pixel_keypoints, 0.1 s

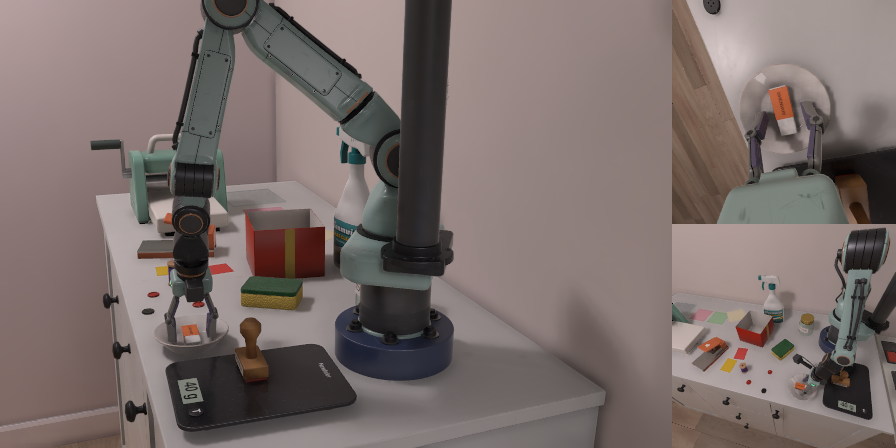R -210 153 1037, -11 83 55, 95 -8 31, 44. Camera 469, 1 -96 -28

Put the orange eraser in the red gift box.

R356557501345656506368653496
